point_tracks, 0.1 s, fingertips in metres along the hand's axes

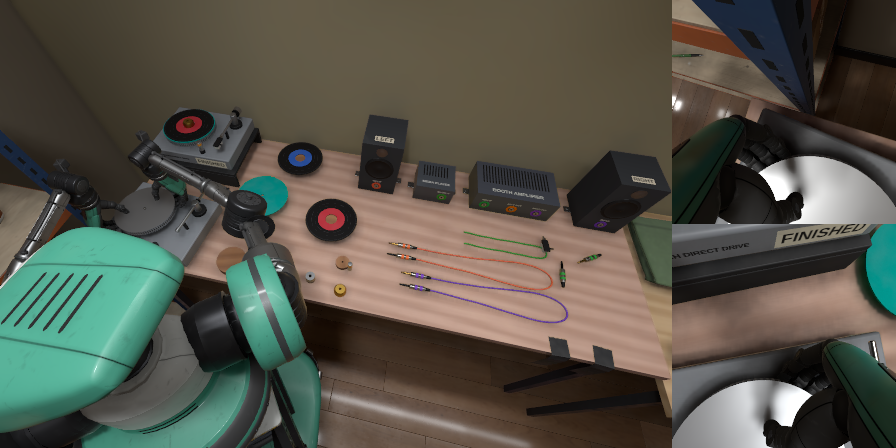R -555 -86 1042, -59 59 56, 68 -3 73, 36, tips 15 25 124, 21 79 126, 4 72 126, -13 76 122, -28 83 109. L -664 -25 995, 37 7 93, 67 -71 -22, 33, tips 16 -28 123, 21 -79 126, 4 -74 126, -12 -77 122, -28 -76 109. Base. Camera 913, 1 -55 -84
0: (175.1, 171.4, 0.974)
1: (154.5, 196.1, 1.021)
2: (172.8, 196.7, 1.062)
3 thumb: (0.015, 0.025, 0.124)
4 index: (0.021, 0.079, 0.126)
5 middle: (0.004, 0.072, 0.126)
6 ring: (-0.013, 0.076, 0.122)
7 little: (-0.028, 0.083, 0.109)
10: (77.7, 211.2, 0.883)
11: (125.2, 208.9, 0.989)
12: (116.1, 221.2, 1.001)
13 thumb: (0.016, -0.028, 0.123)
14 index: (0.021, -0.079, 0.126)
15 middle: (0.004, -0.074, 0.126)
16 ring: (-0.012, -0.077, 0.122)
17 little: (-0.028, -0.076, 0.109)
base: (0.000, 0.000, 0.000)

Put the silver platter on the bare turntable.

0: (176.7, 170.5, 0.975)
1: (155.4, 195.2, 1.021)
2: (175.4, 195.8, 1.065)
3 thumb: (0.015, 0.022, 0.124)
4 index: (0.021, 0.082, 0.126)
5 middle: (0.004, 0.075, 0.125)
6 ring: (-0.013, 0.080, 0.122)
7 little: (-0.028, 0.084, 0.109)
10: (75.5, 212.0, 0.881)
11: (123.7, 209.4, 0.986)
12: (113.8, 222.5, 0.998)
13 thumb: (0.016, -0.027, 0.123)
14 index: (0.021, -0.081, 0.125)
15 middle: (0.004, -0.075, 0.125)
16 ring: (-0.012, -0.079, 0.122)
17 little: (-0.028, -0.077, 0.109)
